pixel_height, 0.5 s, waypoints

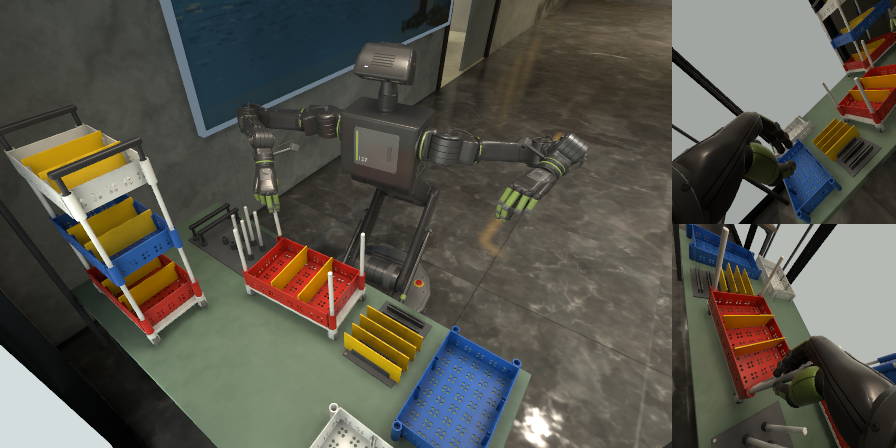R -223 742 973, 1 100 -3, 12 -3 -99, 4, tips 15 35 124, 24 53 125, 5 55 125, -10 43 57, -22 42 51. L 421 600 734, -32 92 -23, 76 39 52, 16, tips 15 -31 124, 24 -62 125, 6 -62 125, -10 -40 66, -21 -39 59. Base. Camera 1002, -2 64 76, 100 2 0

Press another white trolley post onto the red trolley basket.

R274208253498499502496t499507498i500499500m500494497r500500500l500500500 L505214402500500500501t500501500i501499500r500500500l500500499 B500500500
